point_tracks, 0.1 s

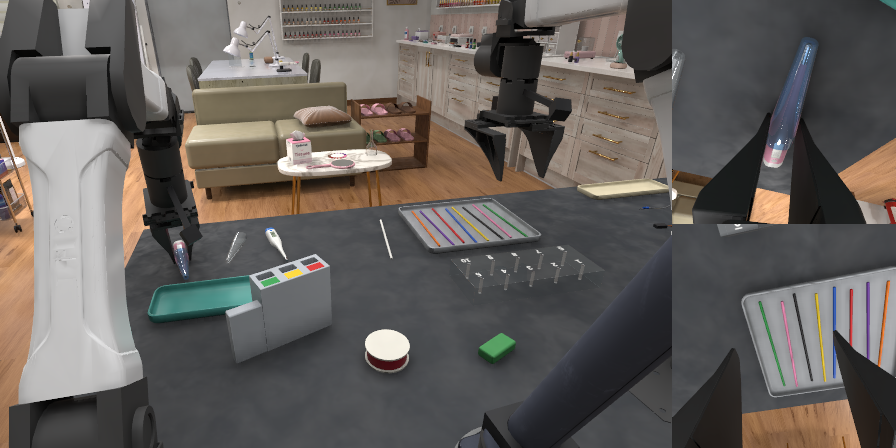R 307 -86 710, 1 92 39, -98 9 -18, 75. L -259 52 719, -8 76 65, -92 19 -35, 22. Camera 367, -3 -90 -43
0: (532.7, 96.1, 0.663)
1: (545.9, 169.3, 0.719)
2: (494.3, 173.2, 0.701)
10: (168.3, 197.1, 0.642)
11: (167.2, 257.0, 0.712)
12: (193.2, 251.6, 0.726)

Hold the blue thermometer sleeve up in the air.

0: (532.6, 95.9, 0.663)
1: (544.1, 169.2, 0.718)
2: (495.7, 172.9, 0.702)
10: (168.4, 197.1, 0.642)
11: (168.4, 256.8, 0.712)
12: (192.1, 251.8, 0.726)
